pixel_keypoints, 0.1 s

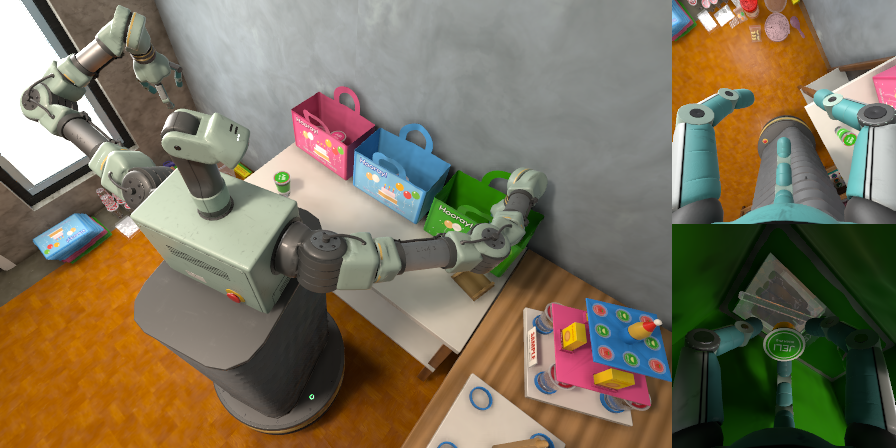R 506 30 1144, 0 57 82, -86 -42 29, 52, tips 0 -34 147, 29 17 146, -29 17 147. L -505 -394 1076, -6 29 95, 65 -72 26, 71, tips 0 44 146, 38 -22 147, -38 -22 146. Base. Camera 1033, 0 -57 -82

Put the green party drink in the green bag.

R673476493t500500500i499500500m500500500 L314260500344288501319318499t500500500i500500500m500500500 B500500500
